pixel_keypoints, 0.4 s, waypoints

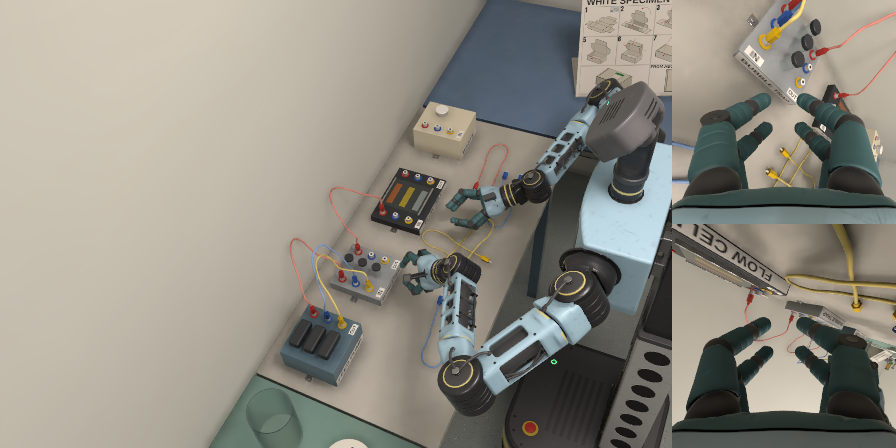R 319 -27 1948, -88 31 37, 20 93 -31, 25, tips 19 -21 131, 19 21 131, -19 21 131, -19 -21 131. L 190 121 1834, -41 7 91, -16 -99 0, 26, tips 19 21 131, 19 -21 131, -19 -21 131, -19 21 131. Base. Camera 1615, -13 -62 -77

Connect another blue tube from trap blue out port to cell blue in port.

R666466485624486493626500487t500500500i500500500m500500500r500500500 L601564498575565499580585498i500500500m500500500r500500500 B500500500
